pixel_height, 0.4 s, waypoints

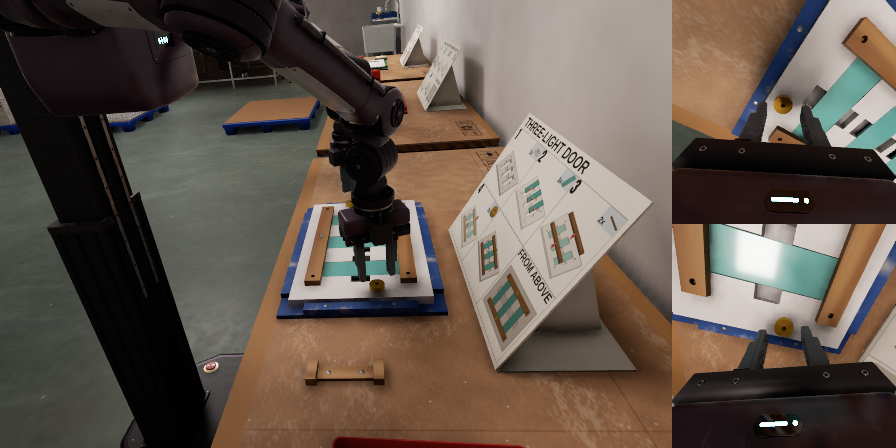R 33 428 627, 0 100 0, 97 0 25, 43. L -1 426 986, 0 100 0, 41 0 -91, 43. Base. Camera 489, -4 46 88, 100 9 0

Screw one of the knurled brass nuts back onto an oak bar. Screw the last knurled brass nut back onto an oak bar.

R376282034500499499500 L350200034501499500500 B500500500
